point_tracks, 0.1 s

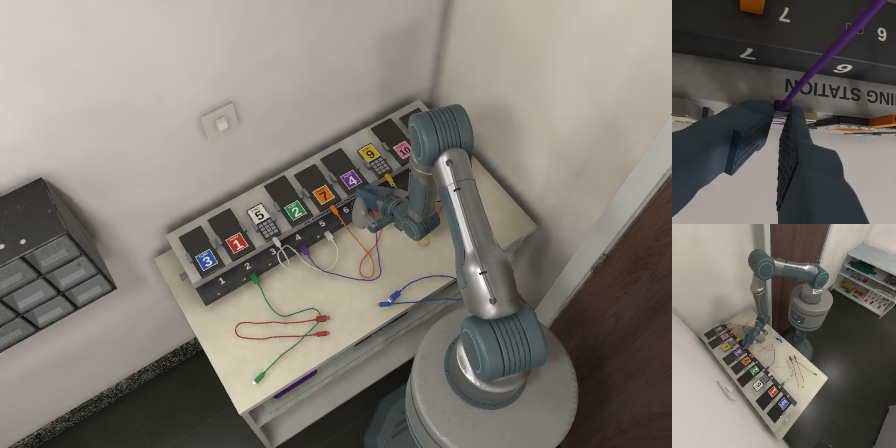R 72 -85 1740, -55 -32 77, -81 43 -40, 10. Base. Camera 2403, -3 -48 -88
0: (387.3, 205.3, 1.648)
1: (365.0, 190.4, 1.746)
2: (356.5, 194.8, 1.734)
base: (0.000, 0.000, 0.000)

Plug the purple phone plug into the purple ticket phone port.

0: (386.0, 203.8, 1.650)
1: (363.2, 189.2, 1.748)
2: (355.5, 193.1, 1.736)
